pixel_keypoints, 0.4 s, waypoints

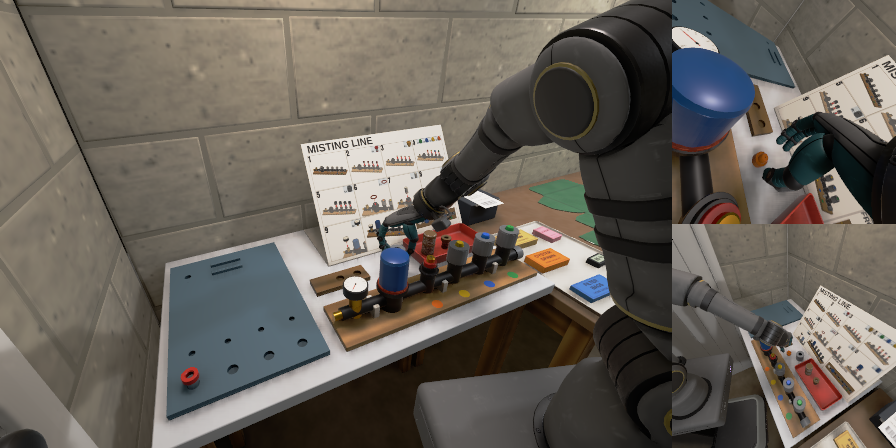R 132 57 664, 4 87 50, -85 -24 47, 35, tips 13 16 104, 20 63 105, 5 64 105. Camera 1283, -3 -87 -50

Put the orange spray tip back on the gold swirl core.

R555480547565556544539545542t500499500i500500500m500500500
